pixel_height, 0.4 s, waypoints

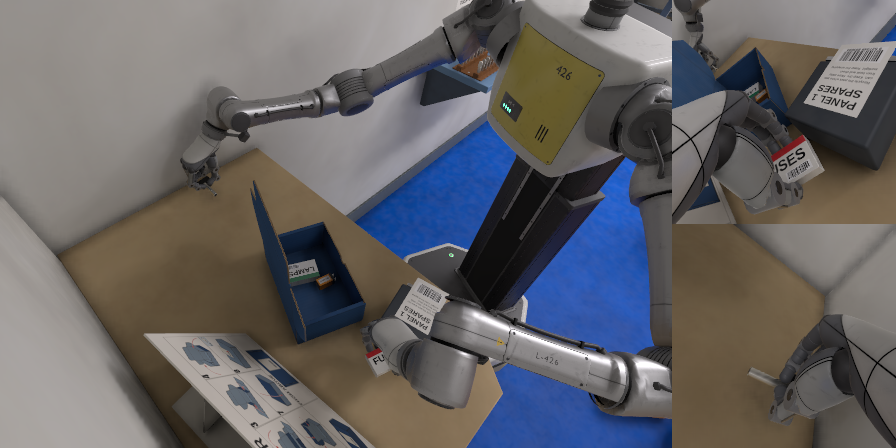R -329 772 771, 0 100 0, -75 0 -66, 0, tips 18 42 122, 19 63 124, 7 47 71, -11 46 63. L 135 736 284, 0 100 0, 45 0 -89, 40, tips 14 -23 134, 25 -79 135, 7 -79 135, -12 -80 131. Base. Camera 814, 3 77 64, 100 -4 0

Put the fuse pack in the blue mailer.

R204178068500500500500t499503499i500497498m500500502r500500500 L389354078501500499486t500489498i499507499m500503499r500501500 B500500500
